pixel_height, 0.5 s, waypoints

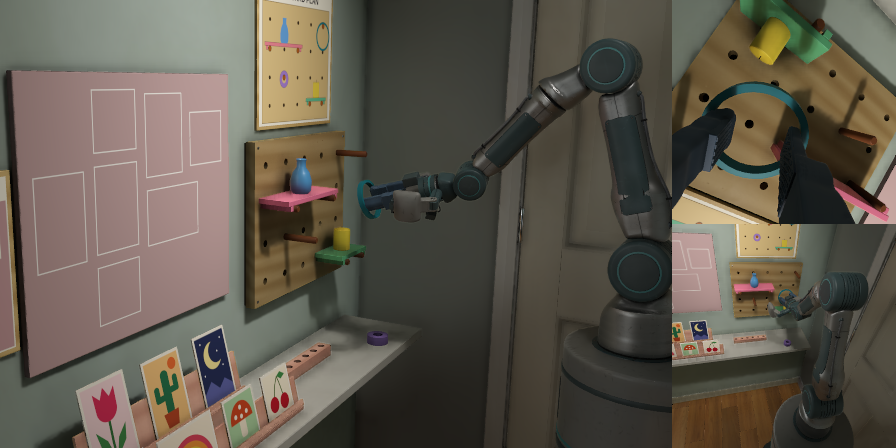R 85 298 1764, -90 29 34, -26 28 -93, 47. Base. Camera 665, 0 19 98, 100 -2 0

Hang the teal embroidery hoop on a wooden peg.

R373175424490505540509 B500500500
